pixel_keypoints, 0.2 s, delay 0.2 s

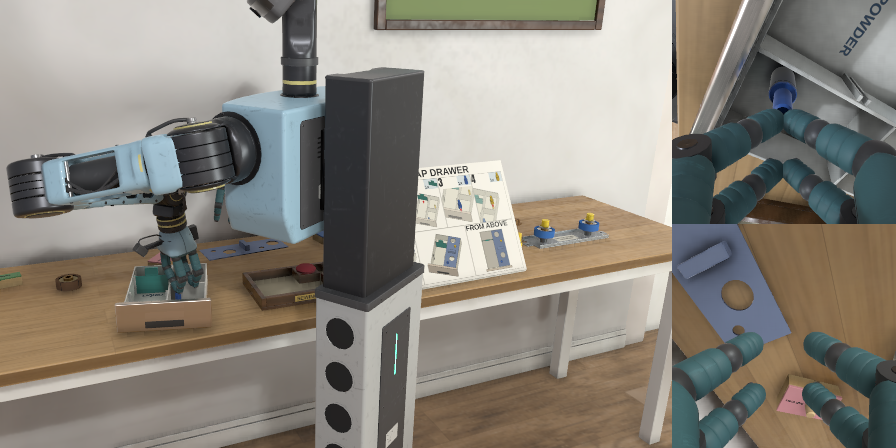R -293 -23 1778, -18 95 27, 10 29 -95, 23, tips 19 -20 131, 19 20 131, -19 20 131, -19 -20 131. L -325 129 1455, 10 91 40, -63 -26 74, 0, tips 18 7 130, 19 -7 130, -19 -7 131, -19 6 131. Base. Camera 669, 2 -95 -32

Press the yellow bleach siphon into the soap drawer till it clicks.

R395419499389482497388488502t500500500i500500500m500500500r500500500 L338512498346582503354591495t500508501i500491501m500493500r500508500 B500500500
